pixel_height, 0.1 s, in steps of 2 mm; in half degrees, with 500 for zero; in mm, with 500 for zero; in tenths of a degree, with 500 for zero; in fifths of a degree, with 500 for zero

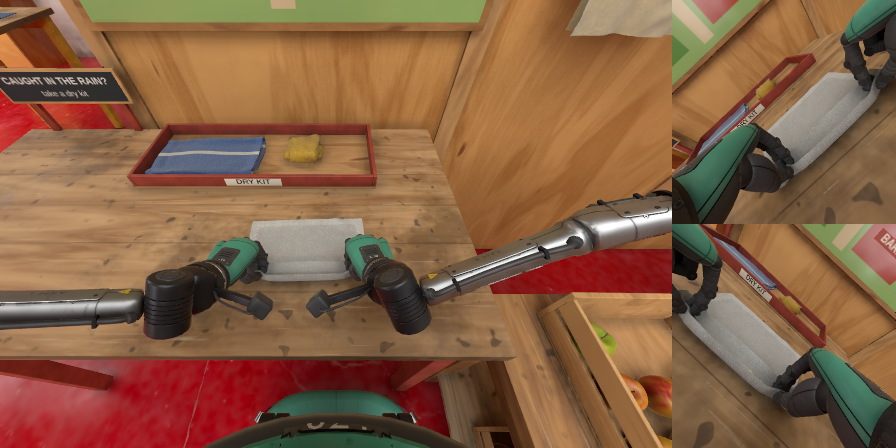R 37 474 260, -4 98 19, -20 -20 96, 1, tips 16 39 125, 24 53 126, 8 57 125, -10 41 58, -21 40 52. L -159 473 253, 4 98 18, -18 18 -97, 0, tips 15 -42 124, 23 -56 126, 7 -55 125, -9 -41 57, -21 -41 52. Base. Head 0 46. Camera 1318, 0 78 62, 100 0 0

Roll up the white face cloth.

R353253432480500497499t506544474i492475488m497480488r500501498l500501499 L256256432480500503500t506459475i496522489m497521488r499499499l500500500 B500500500
